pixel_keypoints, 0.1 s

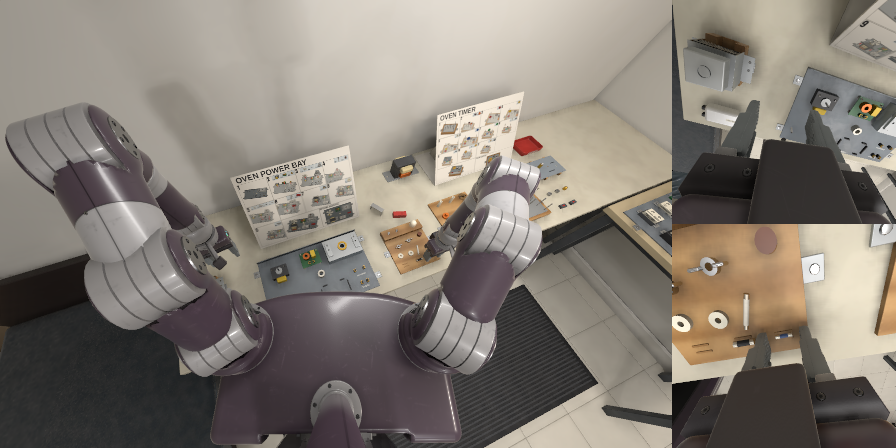R 365 118 943, 1 48 87, 93 -32 17, 38. L -333 97 743, 0 48 88, 88 -42 23, 59. Base. Camera 905, 0 -48 -87

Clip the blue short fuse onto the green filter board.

R606525500592547503597543498 L370522500 B500500500
